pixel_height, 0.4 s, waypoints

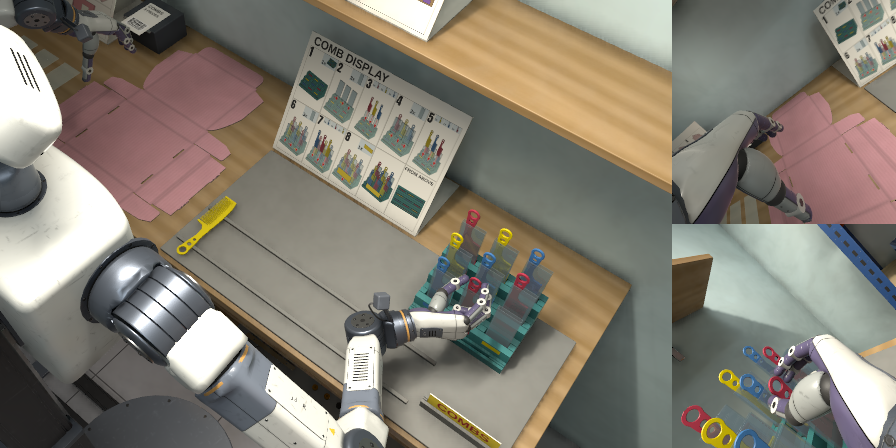R 302 1092 651, 62 -2 78, 77 -13 -62, 25, tips 15 25 124, 24 66 126, 6 65 126, -10 43 56, -22 42 51. L -426 978 1102, 0 100 0, -61 0 -79, 96, tips 15 12 123, 21 -106 124, 4 -106 125, -13 -107 122, -28 -104 102. Camera 1272, 4 81 58, 100 -4 0

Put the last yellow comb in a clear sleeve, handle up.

R467292190501500499520t500491500i500511500m500512500r500497507l501499506 L108060294
